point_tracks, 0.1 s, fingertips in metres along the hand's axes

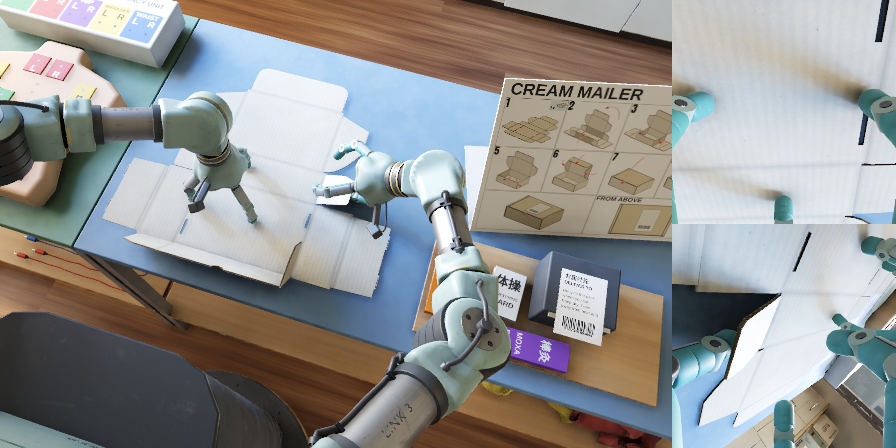R 1 -83 979, -66 -6 75, -58 -59 -56, 74, tips 0 -45 146, 39 22 146, -39 23 146. L -204 -59 1012, 0 40 91, -98 16 -7, 123, tips 0 70 147, 58 -33 147, -61 -36 147. Base. Camera 921, 1 -40 -92
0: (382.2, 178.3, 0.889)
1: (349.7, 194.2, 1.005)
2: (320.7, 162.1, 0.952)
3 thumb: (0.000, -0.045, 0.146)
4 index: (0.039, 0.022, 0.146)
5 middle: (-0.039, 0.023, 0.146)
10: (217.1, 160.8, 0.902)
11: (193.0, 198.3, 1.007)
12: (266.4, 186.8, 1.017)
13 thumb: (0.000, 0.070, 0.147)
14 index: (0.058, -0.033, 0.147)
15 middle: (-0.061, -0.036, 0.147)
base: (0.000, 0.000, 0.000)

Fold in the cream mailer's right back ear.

0: (381.6, 175.4, 0.880)
1: (339.3, 185.0, 0.988)
2: (315.4, 152.5, 0.922)
4 index: (0.039, 0.022, 0.147)
5 middle: (-0.038, 0.022, 0.147)
10: (217.9, 167.4, 0.918)
11: (197.7, 203.1, 1.023)
12: (262.0, 192.8, 1.033)
13 thumb: (0.000, 0.057, 0.148)
14 index: (0.051, -0.032, 0.149)
15 middle: (-0.054, -0.029, 0.149)
base: (0.000, 0.000, 0.001)
